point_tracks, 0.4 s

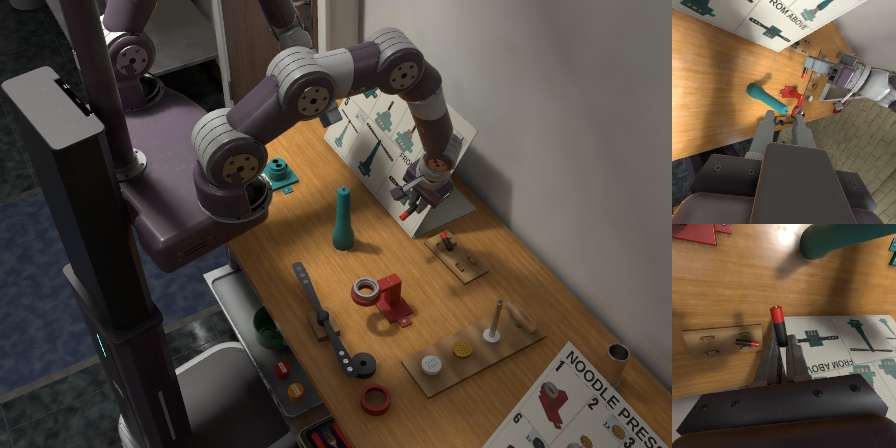R 182 -45 1681, -12 43 90, -70 -68 23, 13. L -11 -230 1676, 43 89 13, 44 -8 -89, 28. Base. Camera 2121, 0 -69 -72
0: (429.7, 176.0, 1.574)
1: (422.7, 207.4, 1.677)
2: (412.0, 197.5, 1.685)
10: (306.2, 68.1, 1.660)
11: (335.0, 115.9, 1.655)
12: (325.5, 120.4, 1.698)
base: (0.000, 0.000, 0.000)

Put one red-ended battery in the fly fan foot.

0: (410.6, 165.8, 1.566)
1: (396.8, 189.8, 1.676)
2: (395.0, 181.3, 1.681)
10: (305.8, 68.4, 1.661)
11: (334.8, 116.2, 1.655)
12: (325.3, 120.7, 1.698)
